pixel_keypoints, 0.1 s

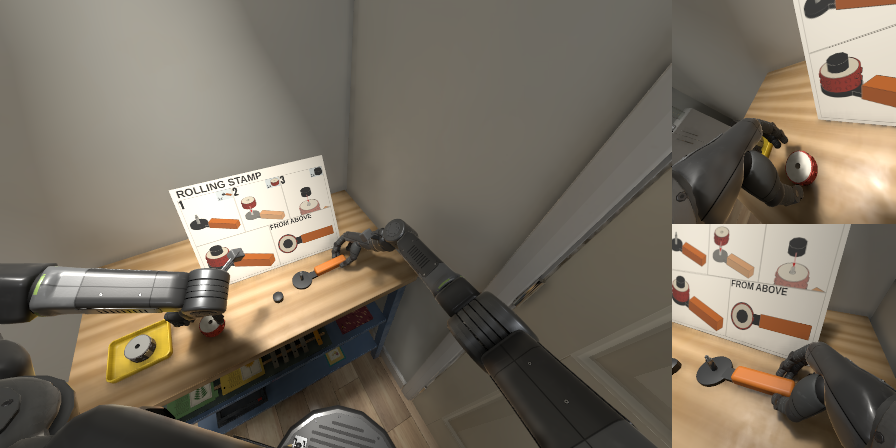R 12 112 789, -50 77 40, -47 -63 62, 23, tips 15 28 124, 23 66 125, 6 66 125, -11 43 56, -22 42 50. L -318 220 609, 0 70 72, 95 23 -23, 66, tips 15 -6 125, 23 -87 126, 7 -87 125, -10 -40 66, -21 -39 60. Base. Camera 660, 0 -70 -71

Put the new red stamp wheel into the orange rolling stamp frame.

R523509500505557506501548494t502519494i499490497m500492497r500499500l500500500 L349599511386645509355627511t500503500i500497500m500497500r500500500l500500500 B500500500
